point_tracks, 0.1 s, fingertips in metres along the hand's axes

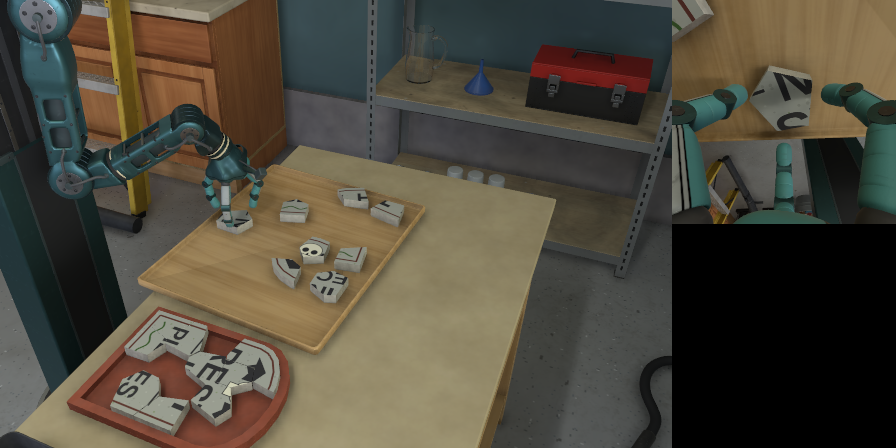R -234 -35 1497, 1 81 59, -87 29 -39, 79, tips 0 -48 152, 42 24 152, -42 24 152. Base. Camera 899, -2 -81 -59
0: (226.0, 161.8, 1.426)
1: (252.0, 201.4, 1.516)
2: (211.1, 213.8, 1.477)
3 thumb: (0.000, -0.048, 0.152)
4 index: (0.042, 0.024, 0.152)
5 middle: (-0.042, 0.024, 0.152)
base: (0.000, 0.000, 0.000)

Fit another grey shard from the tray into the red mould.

0: (227.1, 167.0, 1.434)
1: (253.0, 206.0, 1.524)
2: (212.2, 218.6, 1.485)
